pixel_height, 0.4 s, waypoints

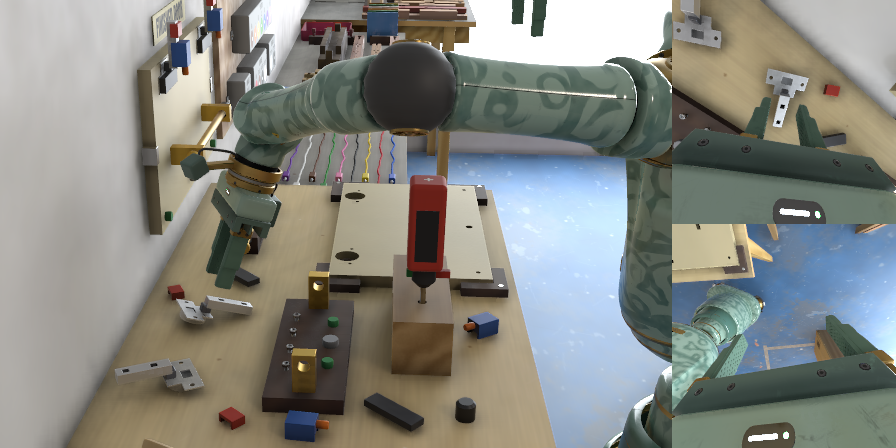R 340 313 1696, 0 100 -1, -10 1 99, 110. L -148 526 1115, -32 94 -13, -35 1 94, 37. Base. Camera 593, 0 38 92, 100 0 0

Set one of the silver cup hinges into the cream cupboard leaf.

R526022280 L210300027500501500500 B500500500
